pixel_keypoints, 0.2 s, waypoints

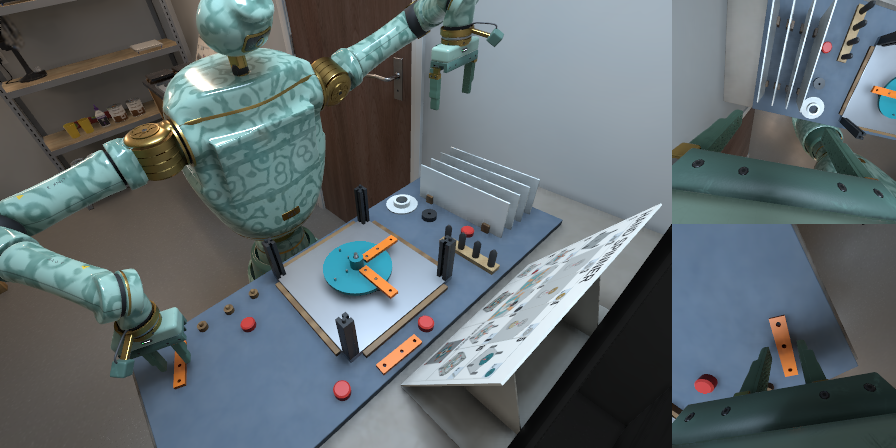R -322 270 680, 13 75 65, -94 30 -16, 36. L 281 -313 836, 13 75 65, -78 48 -40, 110. Base. Camera 1452, -13 -75 -65

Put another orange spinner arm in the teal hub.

R309651500352693500324709500 L618228500 B500500500
